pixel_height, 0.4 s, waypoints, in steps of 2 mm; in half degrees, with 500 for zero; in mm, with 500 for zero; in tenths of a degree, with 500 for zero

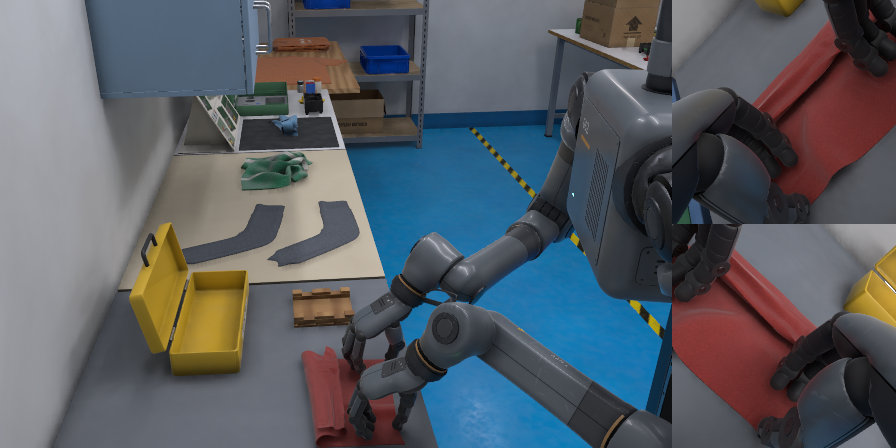R 63 718 933, 0 100 1, -98 0 -22, 25, tips 18 26 124, 25 68 125, 6 68 125, -14 68 121. L 69 718 796, 1 100 1, 99 -1 -15, 25, tips 18 -26 124, 25 -67 125, 6 -68 124, -14 -68 121. Base. Camera 1495, 0 43 90, 100 1 0

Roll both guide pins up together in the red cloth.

R372369384500501497488t498505500i500493500m500492500r501490500 L382424384499499498487t499493500i500507500m500508500r501510500
